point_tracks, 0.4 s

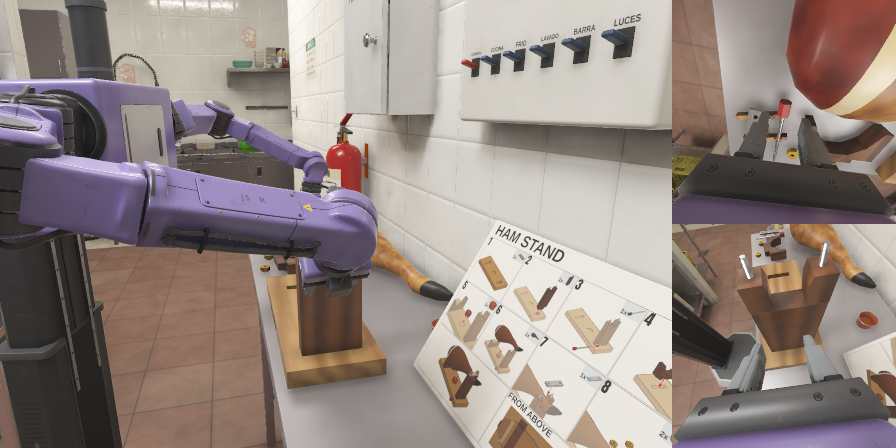R -13 94 711, -10 42 90, 98 -13 18, 54. L -96 13 1486, -12 97 22, 24 24 -94, 41. Base. Camera 469, -1 -97 -25
0: (334.9, 255.1, 0.603)
1: (304.3, 285.3, 0.705)
2: (349.4, 278.1, 0.718)
10: (310.3, 191.5, 1.460)
11: (308.0, 229.1, 1.457)
12: (304.8, 224.5, 1.515)
base: (0.000, 0.000, 0.000)

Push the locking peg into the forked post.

0: (349.7, 306.3, 0.645)
1: (315.7, 330.4, 0.742)
2: (358.2, 324.6, 0.758)
10: (310.4, 191.7, 1.461)
11: (308.1, 229.3, 1.458)
12: (304.8, 224.7, 1.516)
